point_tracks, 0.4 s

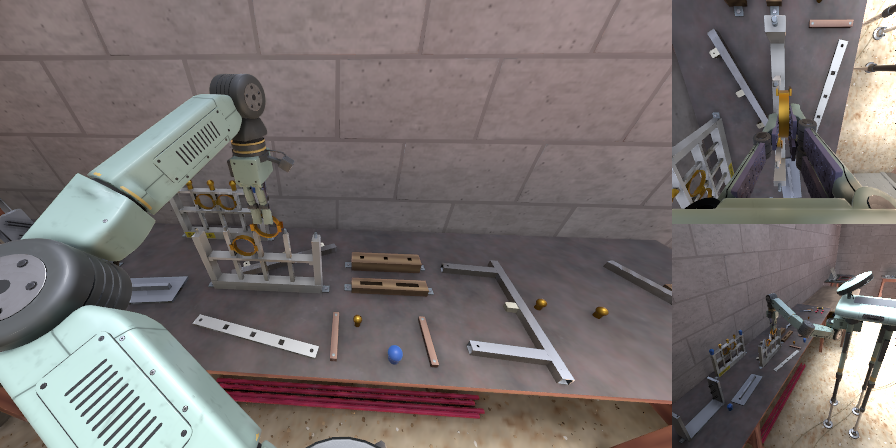R -172 -22 534, 0 83 56, -7 56 -83, 11. Base. Head 4 35. Camera 559, 0 -82 -57
0: (252.4, 164.7, 0.467)
1: (265.1, 210.5, 0.547)
2: (260.7, 217.3, 0.521)
base: (0.000, 0.000, 0.000)
head: (0.072, 0.602)

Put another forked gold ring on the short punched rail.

0: (256.2, 171.3, 0.487)
1: (267.3, 215.6, 0.563)
2: (264.6, 219.9, 0.546)
